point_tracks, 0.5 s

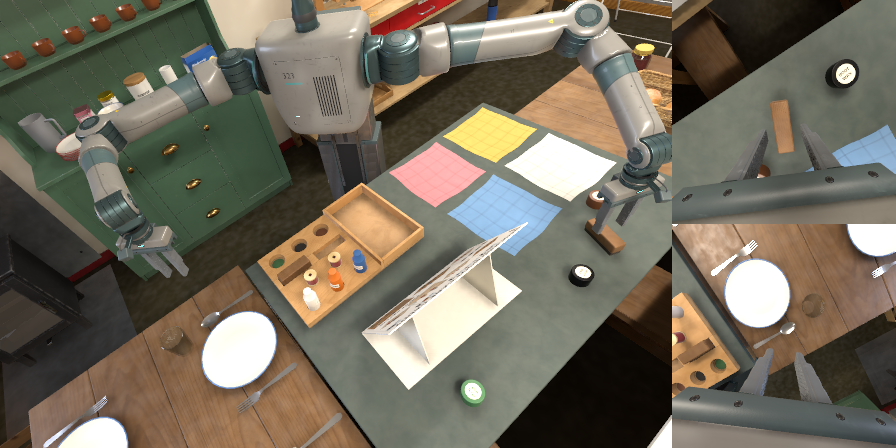R -448 132 1026, 19 64 75, -98 10 16, 41. L 760 1 1019, 19 64 74, -95 31 -2, 60. Base. Camera 985, -19 -64 -75
0: (150.6, 244.7, 0.937)
1: (184.7, 269.4, 1.022)
2: (164.9, 271.2, 1.031)
10: (625.8, 193.2, 0.930)
11: (595.1, 228.0, 1.018)
12: (622.2, 219.0, 1.020)
base: (0.000, 0.000, 0.000)

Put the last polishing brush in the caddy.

10: (620.5, 202.9, 0.958)
11: (591.4, 235.6, 1.047)
12: (616.7, 227.2, 1.049)
